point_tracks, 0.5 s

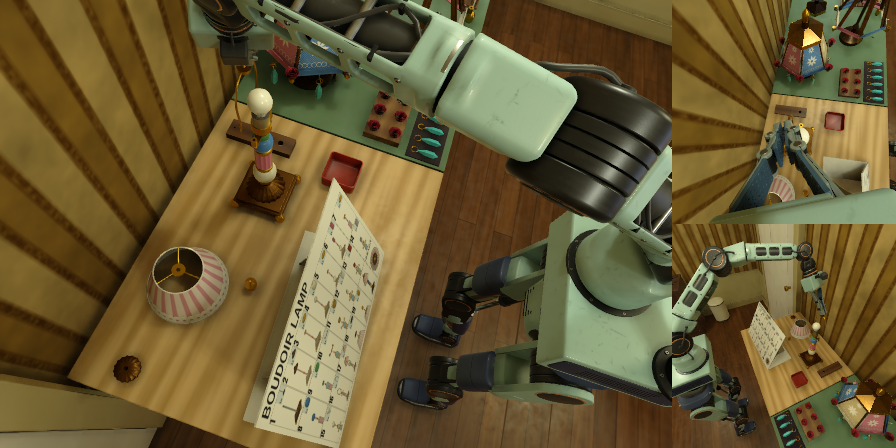R -144 -261 662, -14 -9 99, 99 -3 14, 4. Base. Camera 929, 11 -42 -90
0: (234.6, 25.0, 0.544)
1: (233.5, 53.1, 0.660)
2: (249.4, 53.5, 0.664)
base: (0.000, 0.000, 0.000)

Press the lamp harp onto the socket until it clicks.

0: (248.7, 30.0, 0.544)
1: (246.9, 57.8, 0.661)
2: (260.2, 58.0, 0.664)
